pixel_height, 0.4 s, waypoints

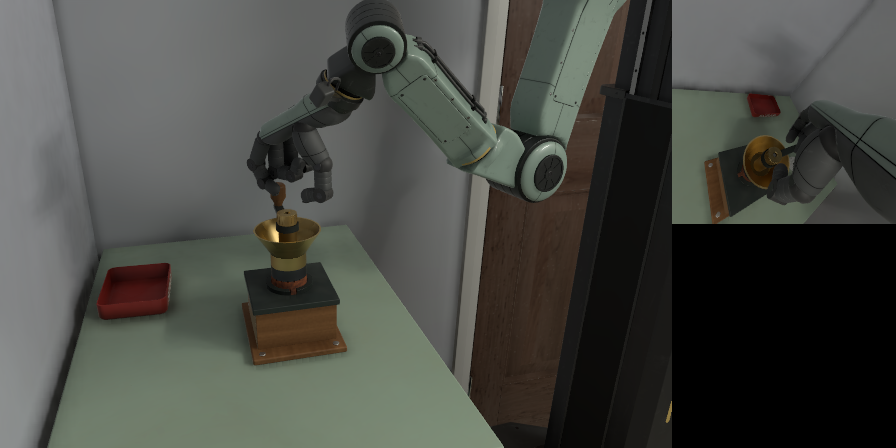R -65 286 784, 0 100 0, -82 0 57, 25, tips 22 26 128, 22 87 130, 8 52 90, -13 48 80. Camera 504, 0 38 92, 100 0 0

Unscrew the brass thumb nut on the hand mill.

R287217188500500500501t500500500i500499500m500500500r500500500
